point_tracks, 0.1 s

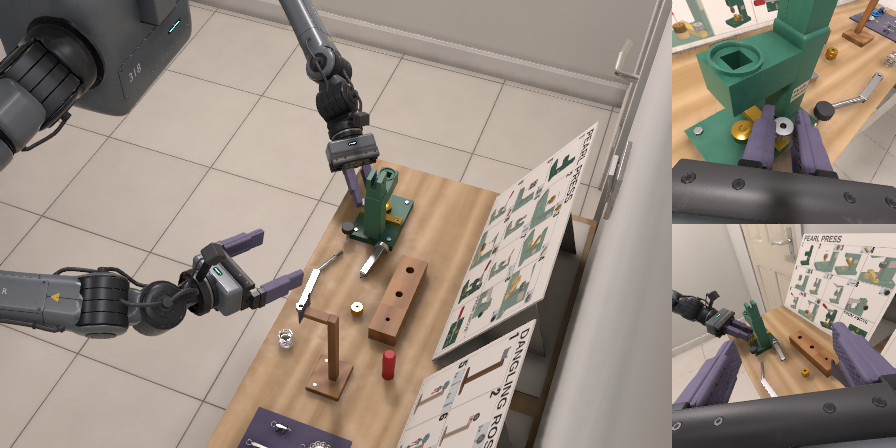R -95 54 1359, 77 -32 56, 62 59 -52, 94. L 58 -50 1718, 27 93 -24, -95 23 -19, 21. Base. Camera 2114, 0 -66 -75
0: (208.5, 285.4, 1.292)
1: (253.1, 235.7, 1.389)
2: (296.0, 280.6, 1.329)
10: (347.8, 141.7, 1.747)
11: (354.7, 199.7, 1.714)
12: (374.5, 195.1, 1.722)
base: (0.000, 0.000, 0.000)

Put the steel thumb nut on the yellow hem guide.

10: (348.2, 142.4, 1.749)
11: (360.1, 199.1, 1.718)
12: (369.8, 196.9, 1.722)
